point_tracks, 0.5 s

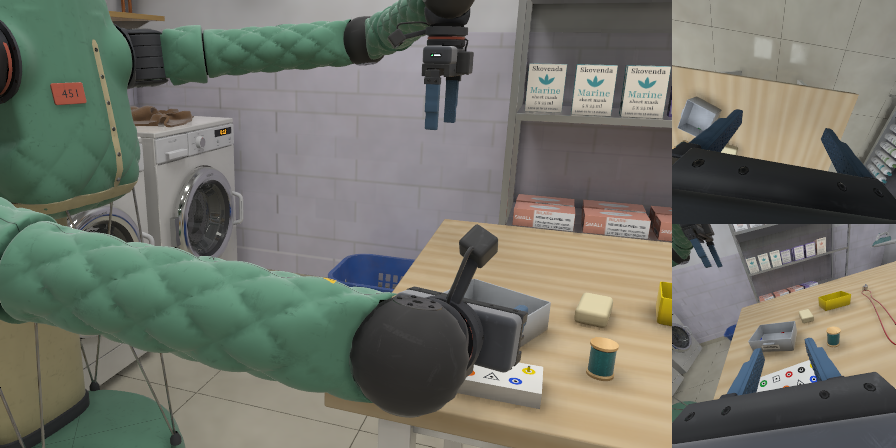R 159 90 629, 50 -4 87, 86 16 -49, 57. L 182 -182 1038, -1 96 28, 42 -25 87, 110. Camera 1157, 1 -96 -28
0: (447.4, 330.8, 0.525)
1: (450.9, 300.2, 0.648)
2: (523.1, 317.0, 0.610)
10: (444.7, 45.8, 1.004)
11: (449.6, 114.6, 1.094)
12: (429.8, 121.8, 0.981)

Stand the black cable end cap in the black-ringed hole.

0: (426.0, 317.8, 0.507)
1: (409.9, 283.5, 0.642)
2: (533.8, 310.9, 0.579)
10: (445.3, 46.2, 1.004)
11: (450.1, 115.1, 1.094)
12: (430.4, 122.2, 0.980)
